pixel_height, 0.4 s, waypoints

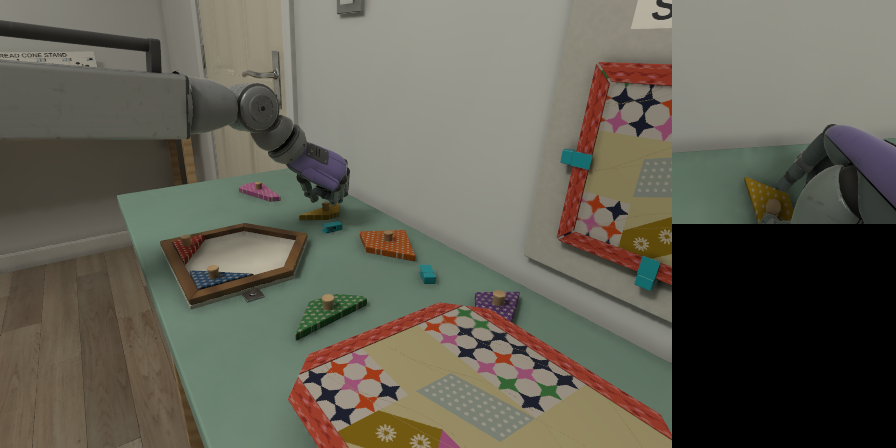R -20 259 728, -3 88 47, 100 4 0, 10, tips 15 27 122, 15 68 123, 6 37 86, -9 31 78, -18 32 70. Base. Camera 299, 0 40 92, 100 0 0

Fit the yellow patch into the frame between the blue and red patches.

R325199033500500500495t500505500i500498500m500499500r500500499l500500500 B500500500
